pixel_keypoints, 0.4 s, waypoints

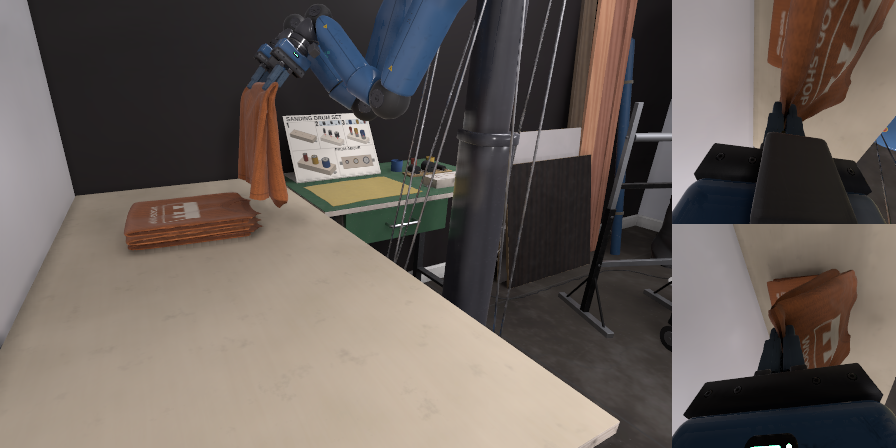R -255 -422 1191, -59 81 2, 70 49 52, 7. L -178 -362 1030, -59 81 2, 70 50 52, 7. Base. Camera 1214, 0 -94 -35

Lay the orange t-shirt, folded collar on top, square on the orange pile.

R439246497414291499420297495 L460241496436300495431293498 B500500500
